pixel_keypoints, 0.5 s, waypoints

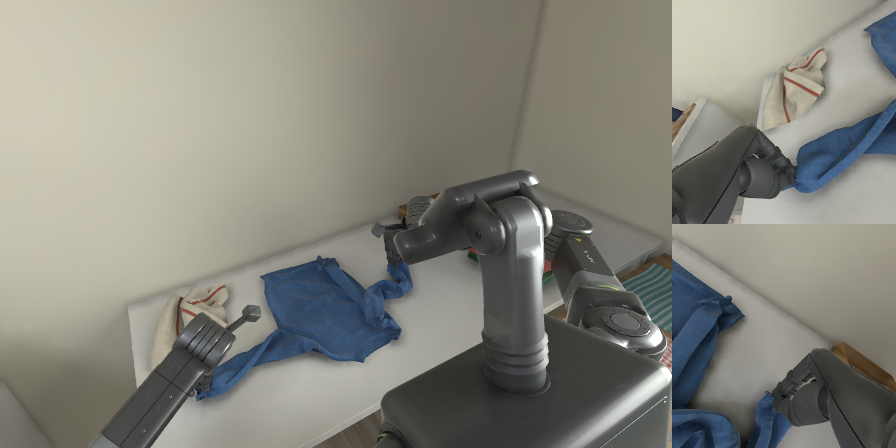R 158 101 1046, 5 86 51, -31 -48 82, 0, tips 15 38 125, 22 49 125, 6 50 126, -12 47 122, -28 49 109. L -259 310 745, 5 86 51, 76 30 -58, 0, tips 14 -41 125, 22 -48 125, 4 -50 125, -13 -47 122, -27 -49 110. Base. Camera 675, -5 -86 -51

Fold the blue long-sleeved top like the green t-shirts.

R547460446549524449544518449t505538479i496478489m499489494r500501500l500501500 L349640480367713481362704482t506463480i497519490m500510495r500500500l500500500 B500500500
